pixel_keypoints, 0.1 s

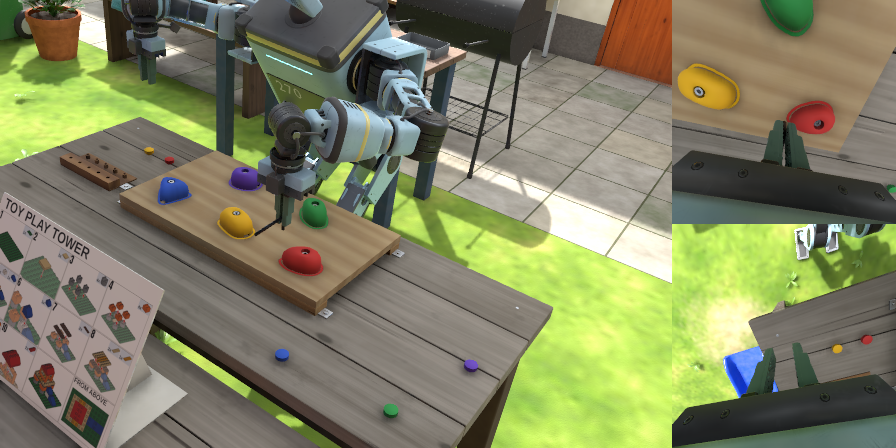R -521 -405 1879, -10 84 54, 75 42 -51, 25. L -108 -12 1396, -10 84 53, 82 37 -44, 6. Base. Camera 1684, 9 -84 -54

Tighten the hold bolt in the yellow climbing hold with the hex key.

R310217500 L426396522428474523421469521 B500500500
